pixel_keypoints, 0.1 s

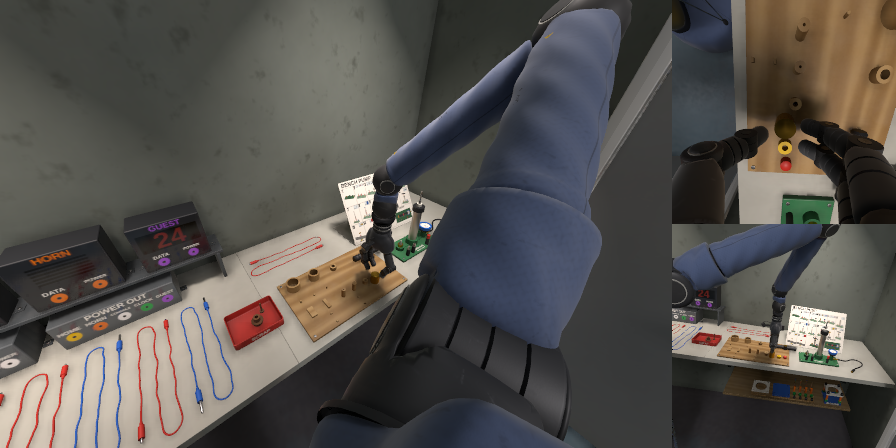R 151 165 892, 0 83 56, -59 -45 67, 40, tips 0 -32 176, 15 31 178, -15 31 178. Base. Head -57 33. Camera 701, 0 -83 -55

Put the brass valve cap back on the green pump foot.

R543534515544576518535565510t500500499i500500500m500500500 B500500500
